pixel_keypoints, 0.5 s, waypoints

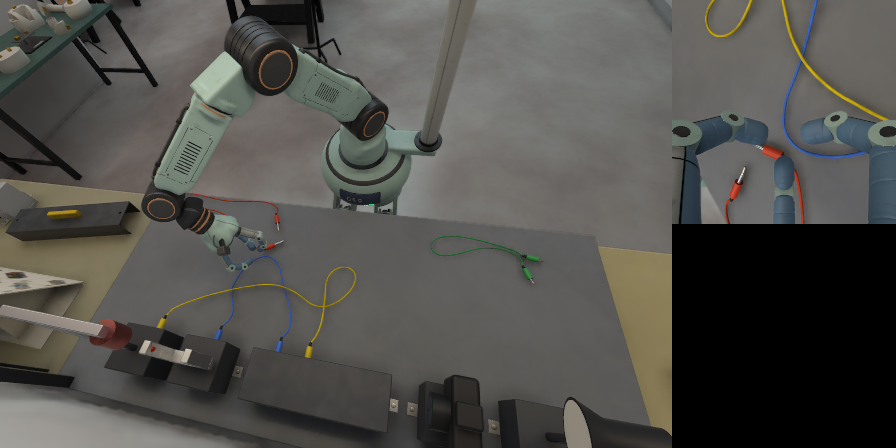R -207 77 780, 61 51 61, -79 41 45, 31, tips 0 -23 132, 20 12 133, -20 12 133. Base. Camera 753, -9 -54 -84

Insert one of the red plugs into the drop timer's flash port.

R378520550423523571414537562i500500500m500500500 B500500500
